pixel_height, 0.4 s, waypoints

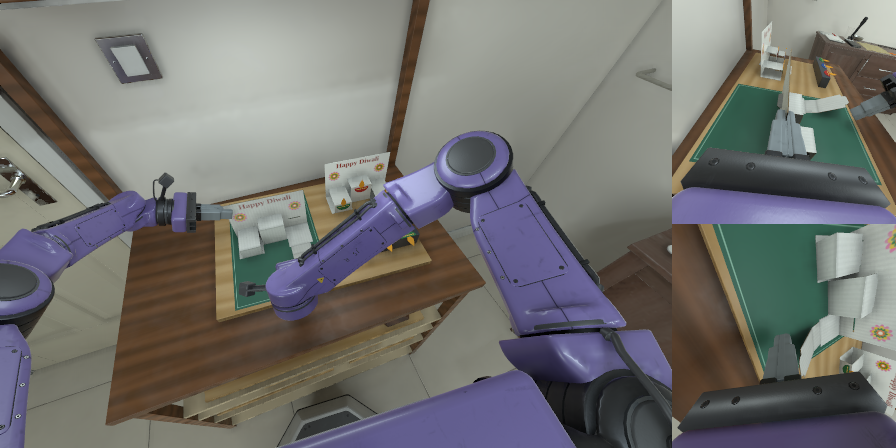R -109 602 314, -17 82 55, -24 -58 78, 0. L -286 534 467, 90 34 27, 29 0 -96, 0. Base. Head -15 51. Camera 667, 0 78 63, 100 0 0

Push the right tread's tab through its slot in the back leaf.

R309275063500500500501 L227212132499500500499 E500500
